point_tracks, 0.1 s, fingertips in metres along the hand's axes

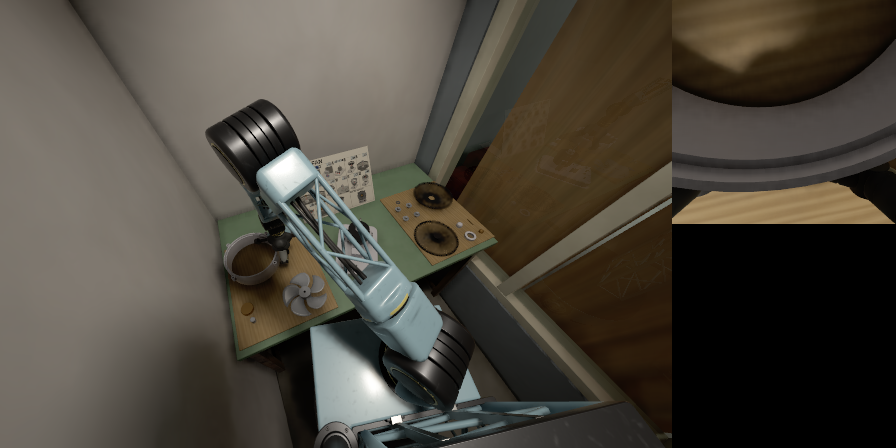R -237 128 1048, -1 55 83, -22 -82 54, 40, tips 0 -33 158, 30 125 157, 0 30 160, -30 124 157. Base. Camera 1700, 0 -62 -78
0: (279.3, 237.5, 0.948)
1: (284.9, 256.0, 1.032)
2: (283.7, 244.8, 1.064)
3 thumb: (0.000, -0.033, 0.158)
4 index: (0.030, 0.125, 0.157)
5 middle: (0.000, 0.030, 0.160)
6 ring: (-0.030, 0.124, 0.157)
base: (0.000, 0.000, 0.000)

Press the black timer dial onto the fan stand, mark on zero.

0: (279.3, 237.6, 0.948)
1: (284.8, 255.0, 1.036)
2: (283.8, 245.8, 1.061)
3 thumb: (0.000, -0.025, 0.158)
4 index: (0.030, 0.124, 0.157)
5 middle: (0.000, 0.023, 0.160)
6 ring: (-0.030, 0.124, 0.158)
